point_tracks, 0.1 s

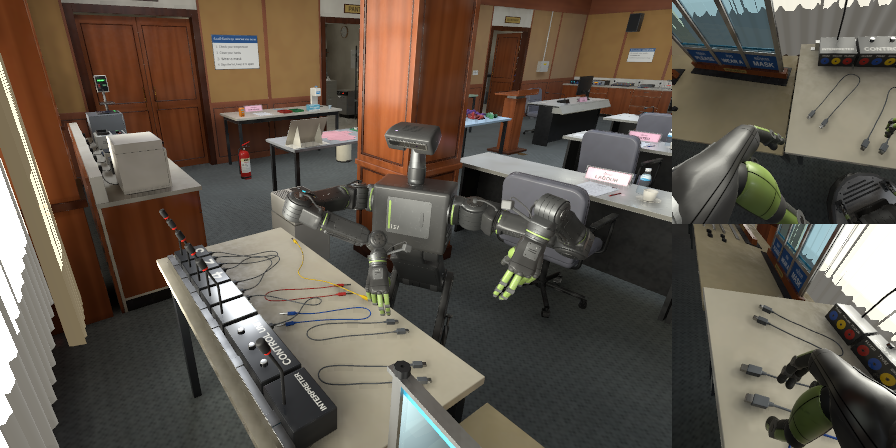R 168 276 1299, 17 91 38, -18 41 -90, 44, tips 15 17 124, 24 77 125, 6 77 125, -10 41 66, -21 39 59. L 454 146 1061, -18 62 77, 39 -67 63, 96, tips 15 12 123, 23 -106 124, 6 -106 125, -10 -40 66, -21 -39 60. Base. Camera 1642, 0 -91 -40
0: (380.6, 274.6, 1.254)
1: (385.8, 299.9, 1.328)
2: (384.6, 311.4, 1.270)
3: (0.015, 0.017, 0.124)
4: (0.024, 0.077, 0.125)
5: (0.006, 0.077, 0.125)
6: (-0.010, 0.041, 0.066)
7: (-0.021, 0.039, 0.059)
10: (525.6, 251.9, 0.969)
11: (503.6, 261.0, 1.098)
12: (498.6, 293.2, 1.024)
13: (0.015, 0.012, 0.123)
14: (0.023, -0.106, 0.124)
15: (0.006, -0.106, 0.125)
16: (-0.010, -0.040, 0.066)
17: (-0.021, -0.039, 0.060)
base: (0.000, 0.000, 0.000)

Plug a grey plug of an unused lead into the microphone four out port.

0: (380.2, 277.9, 1.259)
1: (385.6, 302.9, 1.332)
2: (384.3, 314.4, 1.275)
3: (0.015, 0.018, 0.124)
4: (0.024, 0.076, 0.125)
5: (0.007, 0.077, 0.125)
6: (-0.010, 0.041, 0.065)
10: (525.6, 251.9, 0.969)
11: (503.5, 261.0, 1.098)
12: (498.5, 293.2, 1.025)
15: (0.005, -0.106, 0.125)
